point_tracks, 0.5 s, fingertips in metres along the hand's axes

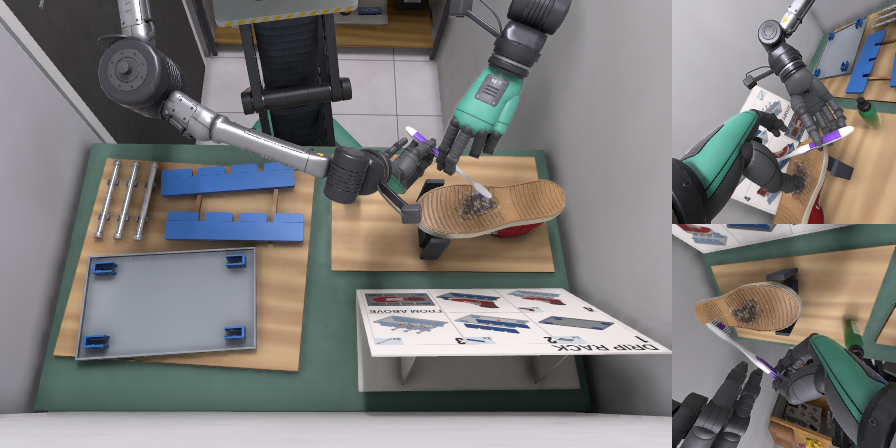R 158 -127 793, 69 -62 37, -2 50 87, 6, tips 16 33 125, 23 54 126, 4 54 125, -12 52 122, -28 50 109. L 202 -123 744, 2 51 86, 58 -70 41, 74, tips 15 -2 124, 24 -92 126, 6 -91 126, -10 -40 66, -22 -39 59. Base. Camera 911, 3 -36 -93
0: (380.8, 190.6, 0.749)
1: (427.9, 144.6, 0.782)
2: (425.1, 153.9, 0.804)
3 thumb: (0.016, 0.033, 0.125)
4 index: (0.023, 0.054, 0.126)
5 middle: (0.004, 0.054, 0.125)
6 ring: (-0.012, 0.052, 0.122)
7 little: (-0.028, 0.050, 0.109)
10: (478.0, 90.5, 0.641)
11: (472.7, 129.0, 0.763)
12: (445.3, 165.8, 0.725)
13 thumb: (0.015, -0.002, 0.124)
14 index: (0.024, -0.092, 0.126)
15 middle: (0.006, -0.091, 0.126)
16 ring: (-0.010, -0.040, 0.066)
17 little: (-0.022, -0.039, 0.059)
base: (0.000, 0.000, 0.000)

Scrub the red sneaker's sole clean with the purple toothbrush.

0: (389.0, 175.4, 0.774)
1: (447.8, 143.4, 0.793)
2: (444.7, 149.6, 0.811)
3 thumb: (0.018, 0.057, 0.116)
4 index: (0.020, 0.039, 0.120)
5 middle: (0.005, 0.049, 0.123)
6 ring: (-0.012, 0.049, 0.120)
7 little: (-0.028, 0.051, 0.109)
10: (543.5, 104.6, 0.649)
11: (513.6, 132.8, 0.781)
12: (509.2, 186.0, 0.722)
13 thumb: (0.015, 0.011, 0.123)
14 index: (0.023, -0.104, 0.125)
15 middle: (0.006, -0.104, 0.125)
17 little: (-0.021, -0.040, 0.058)
